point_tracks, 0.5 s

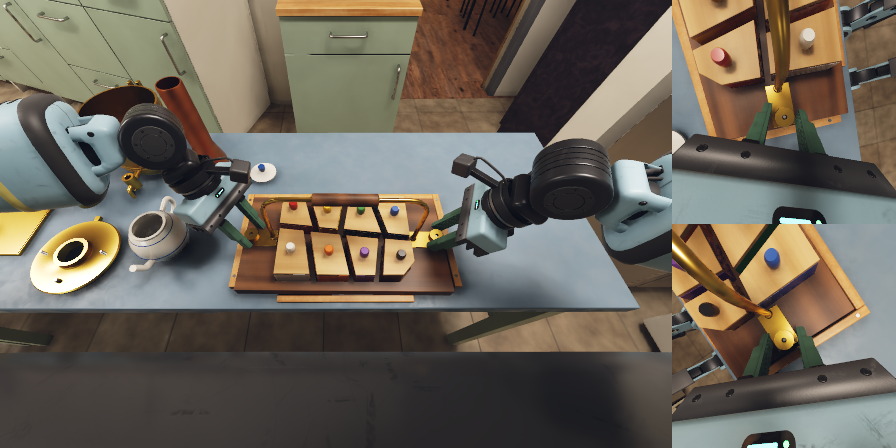R 187 21 476, -39 34 85, 38 -79 49, 35. L -156 16 476, 37 62 70, -41 78 -47, 34. Base. Head 0 58. Camera 1199, 0 -52 -85
0: (496.6, 208.7, 0.373)
1: (433.7, 246.6, 0.462)
2: (439.2, 222.6, 0.489)
10: (203.4, 184.8, 0.393)
11: (241.9, 243.4, 0.464)
12: (258.4, 220.2, 0.489)
base: (0.000, 0.000, 0.000)
head: (-0.001, 1.021)

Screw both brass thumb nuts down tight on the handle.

0: (508.4, 197.1, 0.350)
1: (439.8, 238.8, 0.439)
2: (445.1, 215.1, 0.465)
10: (194.0, 172.6, 0.369)
11: (235.9, 236.5, 0.440)
12: (253.6, 212.8, 0.465)
head: (-0.002, 1.020)
